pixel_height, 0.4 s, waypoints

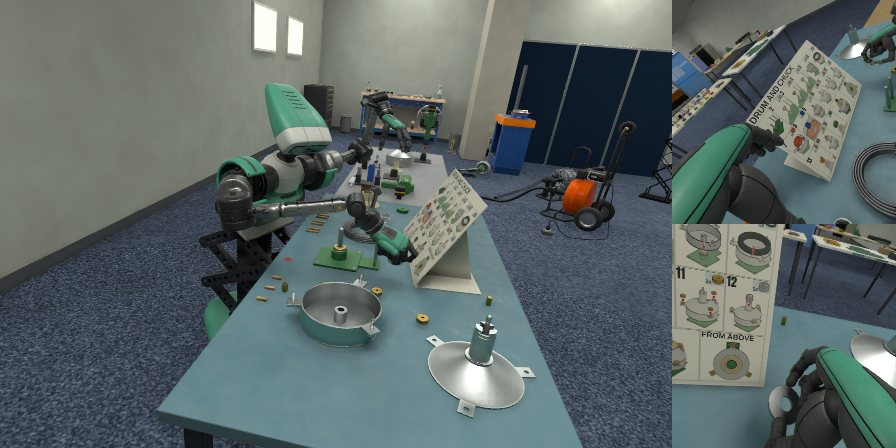R 218 507 1028, 19 92 35, 90 -2 -44, 24, tips 17 20 106, 17 73 108, 6 44 64, -10 42 57, -22 42 51. L 246 287 1568, 3 98 -17, -68 14 72, 96, tips 15 12 123, 21 -106 124, 4 -106 125, -13 -107 122, -28 -104 102. Base. Camera 598, 3 37 93, 100 -8 0

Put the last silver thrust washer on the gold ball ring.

R370240114501470501485t500508498i501491497m500501499r499501499l500500501 L391148311 B500500500
